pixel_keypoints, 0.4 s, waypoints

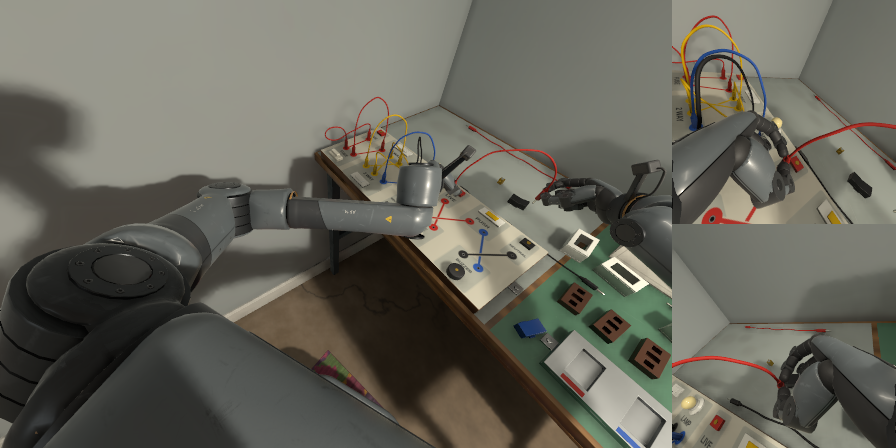R 472 -68 584, -63 -3 78, 71 -42 56, 0, tips 18 34 108, 25 55 109, 6 45 63, -14 43 56. L 287 -92 625, 80 30 52, 23 65 -73, 0, tips 18 -35 107, 25 -57 108, 6 -45 64, -14 -43 56. Base. Head 28 52. Camera 1333, 0 -62 -79

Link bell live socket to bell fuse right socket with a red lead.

R781449500702458496705451503t502504498i500495497m500500500r500500500 L584422520616453519612446518t501494498i500505497m500500500r500500500
